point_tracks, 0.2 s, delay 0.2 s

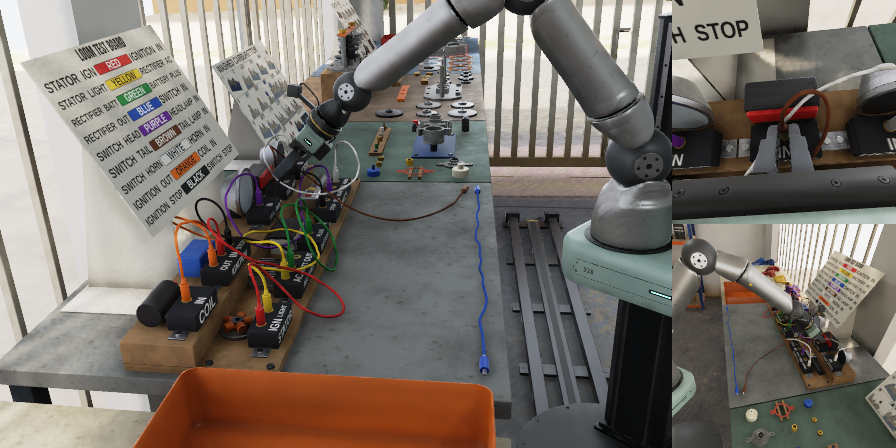R -113 -110 1397, -65 64 40, 18 -39 91, 10. Base. Camera 527, -5 -92 -39
0: (317.4, 128.5, 1.349)
1: (278.1, 171.8, 1.384)
2: (281.8, 167.1, 1.411)
base: (0.000, 0.000, 0.000)

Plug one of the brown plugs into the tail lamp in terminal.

0: (316.8, 133.5, 1.354)
1: (279.1, 176.5, 1.393)
2: (281.5, 173.3, 1.411)
